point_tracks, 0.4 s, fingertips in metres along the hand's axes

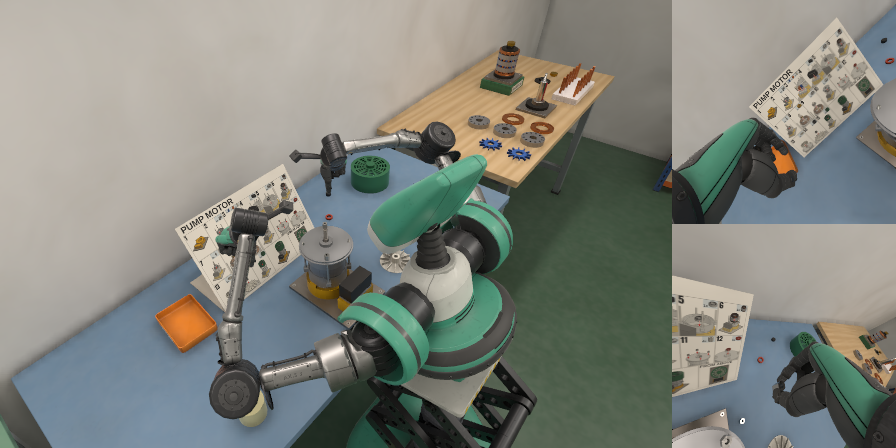R -22 -114 1291, 2 75 67, -7 -66 74, 1, tips 16 35 124, 17 57 126, 6 45 63, -10 43 56, -22 42 51. L -224 84 1061, 3 75 66, 63 50 -60, 14, tips 15 -27 124, 15 -68 126, 6 -44 74, -10 -40 66, -21 -40 59. Base. Camera 1056, -3 -75 -66
0: (326.3, 151.8, 1.211)
1: (327.9, 187.7, 1.283)
2: (327.5, 183.6, 1.298)
3 thumb: (0.016, 0.035, 0.124)
4 index: (0.017, 0.057, 0.126)
5 middle: (0.006, 0.045, 0.063)
6 ring: (-0.010, 0.043, 0.056)
7 little: (-0.022, 0.042, 0.051)
10: (236.5, 220.3, 0.981)
11: (248.9, 260.4, 1.050)
12: (242.0, 252.9, 1.071)
13 thumb: (0.015, -0.027, 0.124)
14 index: (0.015, -0.068, 0.126)
15 middle: (0.006, -0.044, 0.074)
16 ring: (-0.010, -0.040, 0.066)
17 little: (-0.021, -0.040, 0.059)
base: (0.000, 0.000, 0.000)

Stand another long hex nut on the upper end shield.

0: (337.7, 166.2, 1.140)
1: (338.0, 203.3, 1.212)
2: (339.6, 199.1, 1.227)
3 thumb: (0.018, 0.051, 0.118)
4 index: (0.019, 0.042, 0.120)
6 ring: (-0.011, 0.042, 0.056)
10: (236.4, 220.3, 0.981)
11: (248.8, 260.4, 1.050)
12: (241.9, 252.9, 1.071)
13 thumb: (0.015, -0.026, 0.124)
14 index: (0.015, -0.067, 0.126)
